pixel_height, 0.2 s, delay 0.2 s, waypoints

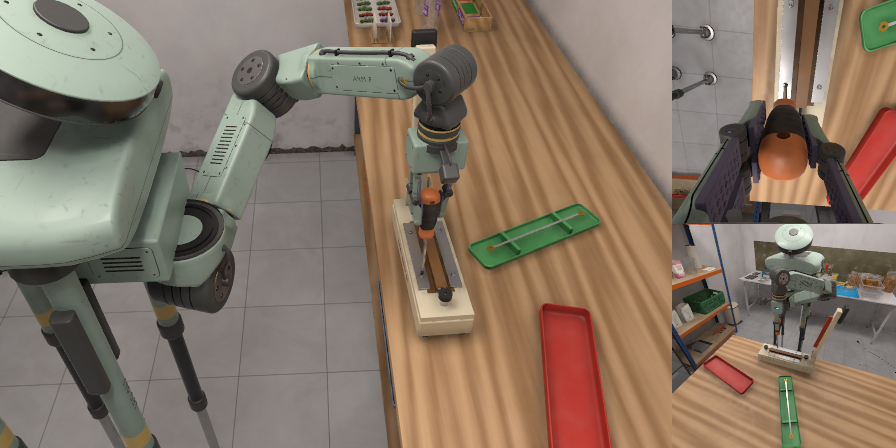R 148 653 746, 0 100 0, 99 0 13, 31. Base. Camera 889, -1 68 73, 100 1 0

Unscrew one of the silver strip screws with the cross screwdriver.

R428202243501514500491 B500500500
